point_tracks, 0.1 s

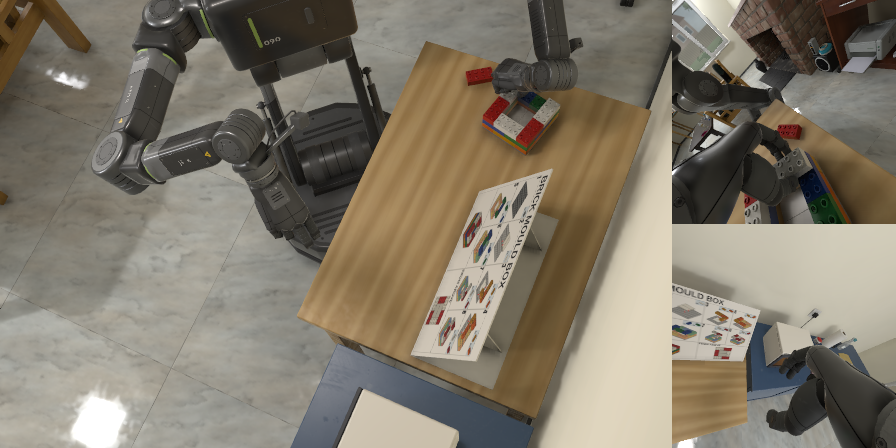R -65 -4 1466, 14 33 93, 51 78 -36, 54, tips 15 12 124, 23 81 125, 6 81 125, -10 40 66, -22 39 59. L 417 -320 1909, 13 34 93, 74 59 -31, 25, tips 16 -25 124, 24 -66 125, 7 -65 125, -10 -43 56, -22 -42 51. Base. Camera 1801, -15 -33 -93
0: (286.1, 196.6, 1.354)
1: (289.4, 204.8, 1.479)
2: (309.5, 236.9, 1.452)
3: (0.015, 0.012, 0.124)
4: (0.023, 0.081, 0.125)
5: (0.006, 0.081, 0.125)
6: (-0.010, 0.040, 0.066)
7: (-0.022, 0.039, 0.059)
10: (515.6, 61.0, 1.797)
11: (519.2, 92.8, 1.902)
12: (503.7, 82.4, 1.916)
13: (0.016, -0.025, 0.124)
14: (0.024, -0.066, 0.125)
15: (0.007, -0.065, 0.125)
16: (-0.010, -0.043, 0.056)
17: (-0.022, -0.042, 0.051)
base: (0.000, 0.000, 0.000)

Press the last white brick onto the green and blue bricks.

0: (286.1, 196.6, 1.354)
1: (289.4, 204.8, 1.479)
2: (309.5, 236.8, 1.452)
4: (0.024, 0.082, 0.125)
7: (-0.022, 0.040, 0.059)
10: (515.3, 61.1, 1.799)
11: (516.2, 91.1, 1.906)
12: (505.9, 84.0, 1.915)
13: (0.019, -0.060, 0.110)
14: (0.022, -0.050, 0.120)
15: (0.005, -0.046, 0.117)
16: (-0.010, -0.043, 0.055)
